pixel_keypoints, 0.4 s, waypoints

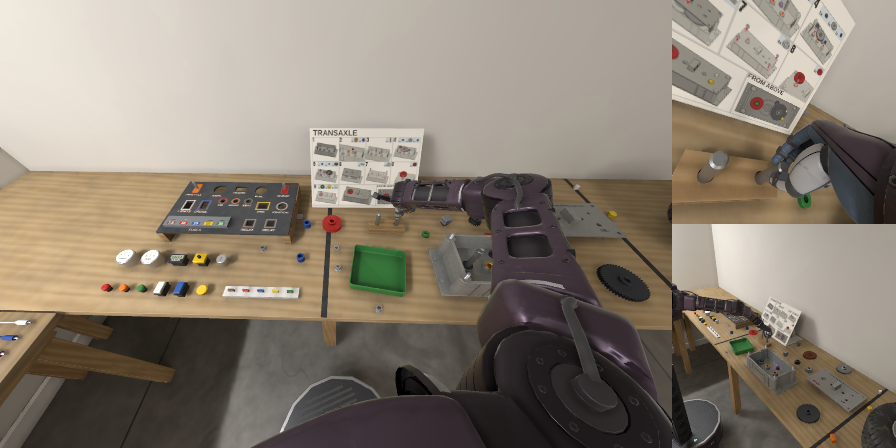R 223 -33 794, 0 64 77, 52 -65 55, 8, tips 12 28 104, 21 47 105, 5 51 105, -8 34 50, -18 34 46. Base. Head -20 50. Camera 670, 0 -64 -77

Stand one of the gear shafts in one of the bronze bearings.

R579424423568471435570466429t501508497i499496499m500496499r500500499l500500498 B500500500
